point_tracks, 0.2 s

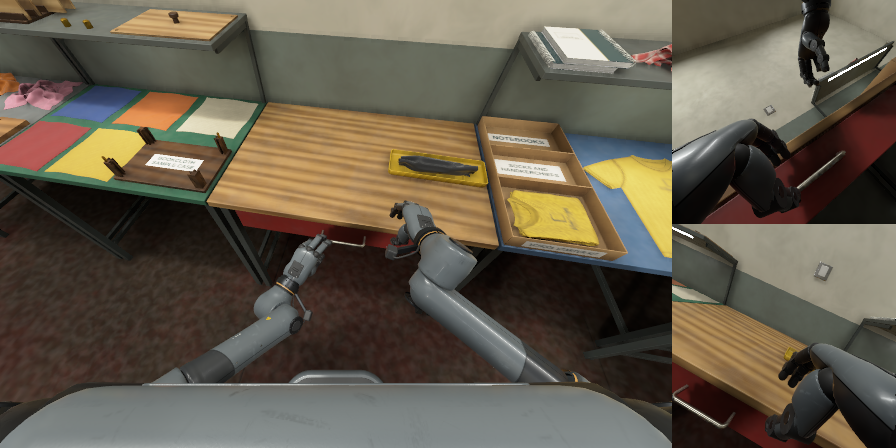R 153 8 650, -21 24 95, 16 -95 28, 51, tips 17 13 123, 27 80 124, 6 81 124, -13 40 66. L -38 78 771, 45 -32 83, -27 84 47, 40, tips 17 -19 123, 26 -75 125, 6 -76 125, -13 -40 67. Base. Head 0 55. Camera 1406, 0 -57 -82
0: (419.6, 213.2, 0.536)
1: (393.6, 239.6, 0.640)
2: (396.2, 213.3, 0.659)
3: (0.017, 0.013, 0.123)
4: (0.027, 0.080, 0.124)
5: (0.006, 0.081, 0.124)
6: (-0.013, 0.040, 0.066)
10: (299.9, 267.2, 0.671)
11: (320.1, 256.6, 0.785)
12: (325.0, 240.8, 0.757)
13: (0.017, -0.019, 0.123)
14: (0.026, -0.075, 0.125)
15: (0.006, -0.076, 0.125)
16: (-0.013, -0.040, 0.067)
base: (0.000, 0.000, 0.000)
head: (-0.001, 0.959)

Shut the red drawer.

0: (423.0, 214.6, 0.530)
1: (396.9, 242.4, 0.633)
2: (399.7, 213.2, 0.654)
3: (0.017, 0.009, 0.123)
4: (0.027, 0.084, 0.124)
5: (0.006, 0.085, 0.124)
6: (-0.013, 0.041, 0.066)
10: (296.1, 269.2, 0.661)
11: (316.7, 259.2, 0.776)
12: (322.0, 241.4, 0.746)
13: (0.017, -0.015, 0.123)
14: (0.026, -0.079, 0.125)
15: (0.006, -0.079, 0.124)
16: (-0.013, -0.040, 0.068)
